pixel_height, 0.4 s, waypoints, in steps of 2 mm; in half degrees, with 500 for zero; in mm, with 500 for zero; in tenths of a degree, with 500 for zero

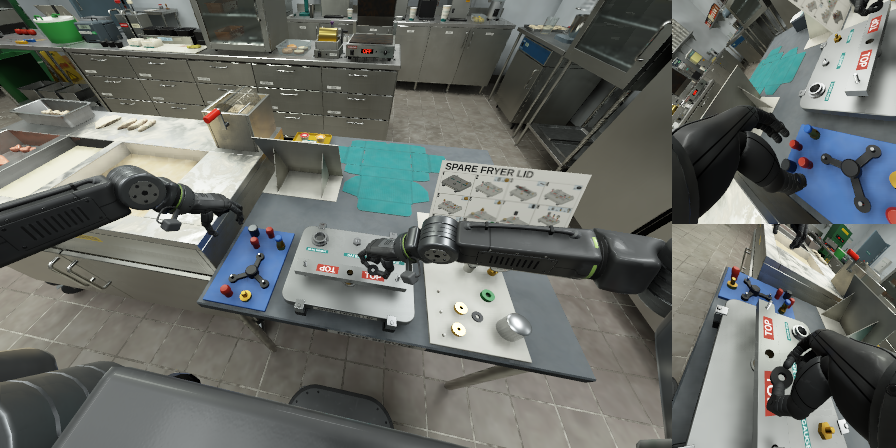R 92 503 279, -9 99 -11, -76 1 65, 12, tips 14 22 91, 14 56 92, 5 38 53, -8 35 47, -18 35 43. L -276 435 368, 0 100 0, -71 0 -70, 51, tips 12 -7 104, 20 -71 105, 5 -71 105, -8 -34 55, -18 -33 50. Base. Camera 1439, 0 76 65, 100 0 0

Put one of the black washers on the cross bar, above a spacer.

R319259470492500508488t501504498i501493498m500500500r500499500l501499501 L226225502500500500501t500500500i500500500m500500500r500500499l500500500 B500500500
